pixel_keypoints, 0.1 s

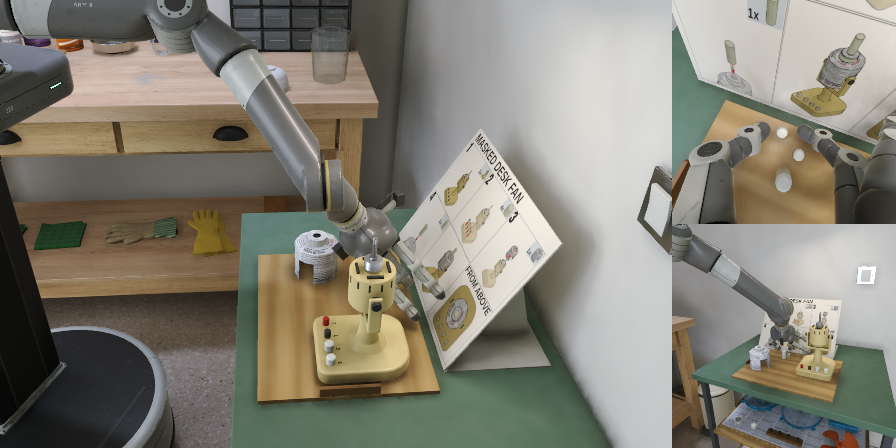R 122 90 1247, 52 56 65, 41 51 -76, 35, tips 0 -31 176, 30 125 157, 0 28 178, -30 125 157. Camera 797, 3 -84 -55

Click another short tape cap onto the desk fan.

R531523504554561501565581507t500505500i500499500m500495500r500499500
